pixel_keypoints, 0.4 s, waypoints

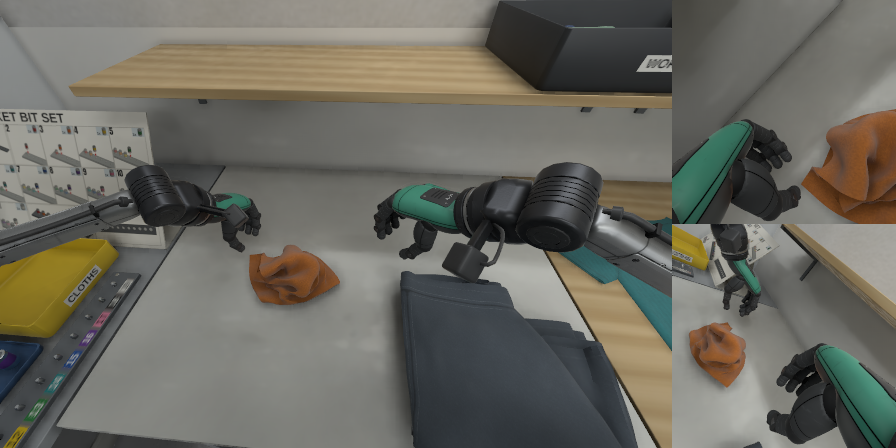R 94 28 433, -15 56 82, -63 -69 36, 31, tips 15 24 125, 21 69 125, 4 70 125, -12 70 122, -27 72 110. L -185 29 560, 2 69 72, -31 69 -65, 30, tips 15 -24 124, 21 -69 125, 4 -69 125, -13 -71 122, -28 -72 109. Base. Head 6 38. Camera 1296, -1 -70 -71

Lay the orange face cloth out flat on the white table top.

R632447415596539446568499438t500499499i500500500m500501499r500500500l500500500 L398461532412541519416512529t500500500i500501500m500500500r500500500l500500500 B500500500
